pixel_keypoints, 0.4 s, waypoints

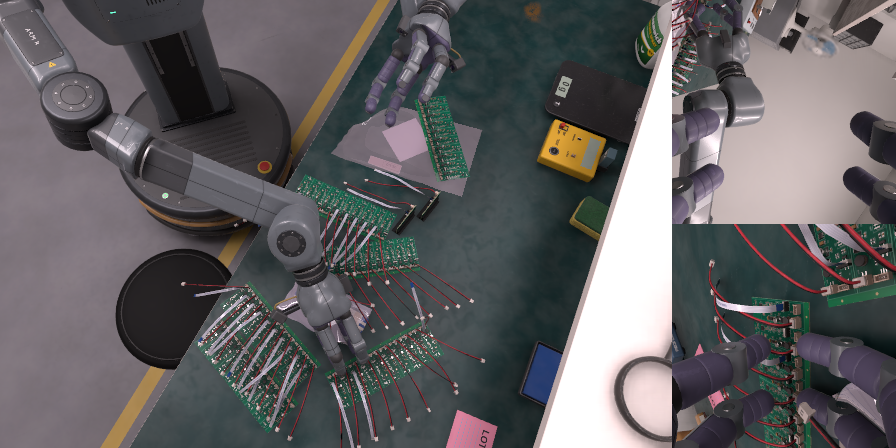R 21 246 953, 34 87 36, -29 -27 92, 17, tips 22 -18 176, 22 19 176, -22 18 176, -22 -17 176. L 105 -213 881, -38 86 -33, 40 -17 -90, 90, tips 22 55 176, 22 -55 176, -22 -54 176, -22 55 176. Camera 1006, 1 -39 -92

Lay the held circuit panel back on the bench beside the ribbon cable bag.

R486612495515708474503677513t500479500i500528499m500528499r500478500 L582236500576294503545331498t500499500i500500500m500500501r500500500
